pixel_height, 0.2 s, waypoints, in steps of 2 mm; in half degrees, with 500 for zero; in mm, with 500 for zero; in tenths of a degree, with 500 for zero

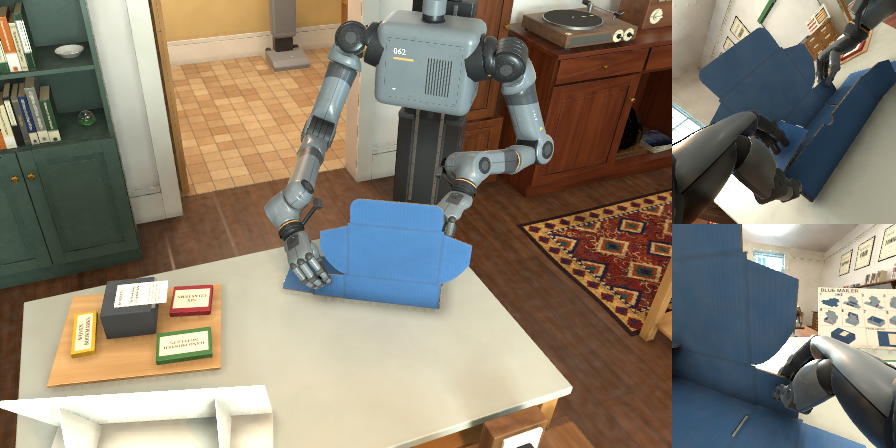R -17 975 1137, 59 73 -34, -14 -32 -94, 0, tips 17 38 123, 24 52 125, 6 50 122, -13 47 119. L 266 937 1242, -15 95 -29, 52 32 79, 49, tips 17 -14 124, 27 -81 125, 6 -79 124, -13 -40 67. Base. Camera 1829, 1 58 81, 100 -1 0

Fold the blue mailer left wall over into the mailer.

R325281422501500500500t503529486i497472483m500493496r500497499 L437243446504517498499t500499500i500502500m500500499r500500500 B500500500
